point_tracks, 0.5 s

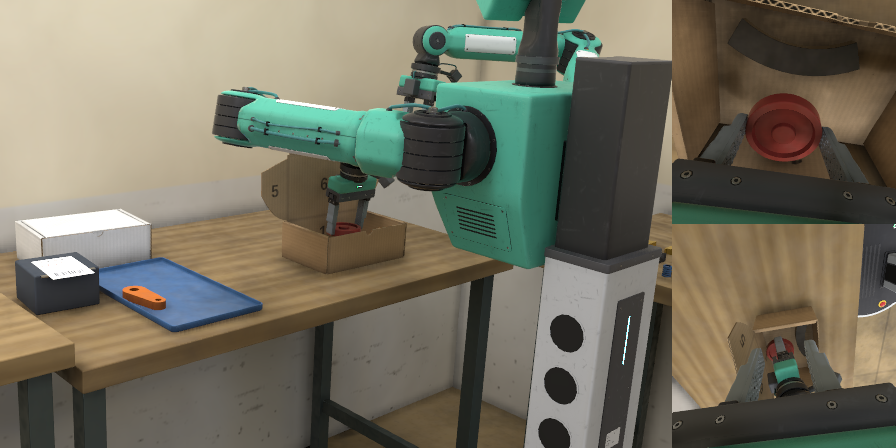R 183 -222 2012, -18 97 14, 66 23 -72, 44. L 21 5 1978, -15 92 36, -75 13 -65, 77. Base. Camera 571, 5 -97 -25
0: (422.6, 77.8, 1.995)
1: (402.8, 126.6, 2.035)
2: (422.5, 130.6, 1.989)
10: (352.4, 176.4, 1.935)
11: (328.4, 227.9, 1.947)
12: (359.4, 222.4, 2.010)
base: (0.000, 0.000, 0.000)

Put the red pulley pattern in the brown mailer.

0: (422.6, 77.8, 1.995)
1: (402.8, 126.6, 2.034)
2: (422.5, 130.6, 1.989)
10: (351.7, 195.4, 1.946)
11: (326.0, 246.9, 1.954)
12: (360.3, 240.1, 2.024)
